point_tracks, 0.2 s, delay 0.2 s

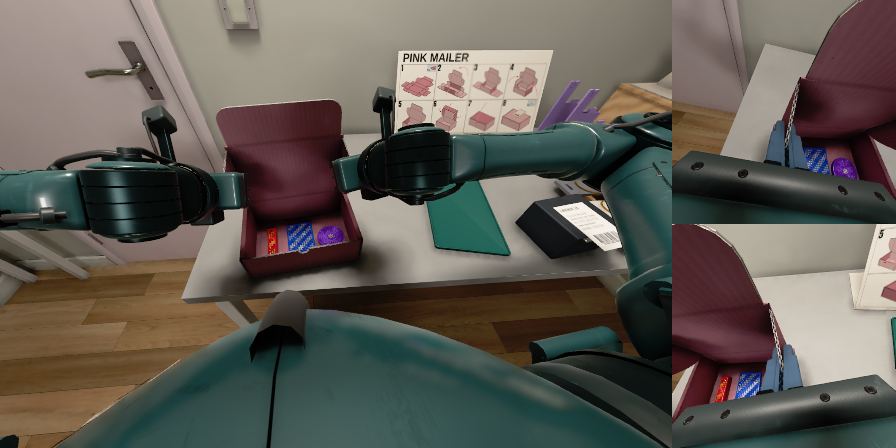R 25 -100 428, -28 -18 94, 94 -27 22, 2. L -186 -65 401, -6 -21 98, 100 -3 5, 2. Base. Head -10 49. Camera 419, 0 -65 -76
0: (376.6, 167.0, 0.315)
1: (343.0, 171.9, 0.426)
2: (353.6, 169.4, 0.431)
10: (192.9, 191.5, 0.283)
11: (237.0, 186.6, 0.401)
12: (224.4, 186.9, 0.400)
base: (0.000, 0.000, 0.000)
head: (-0.182, 0.862)

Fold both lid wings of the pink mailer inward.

0: (376.6, 167.4, 0.316)
1: (332.9, 174.8, 0.422)
2: (364.1, 167.2, 0.436)
10: (191.9, 190.6, 0.283)
11: (248.4, 186.4, 0.402)
12: (210.9, 187.4, 0.399)
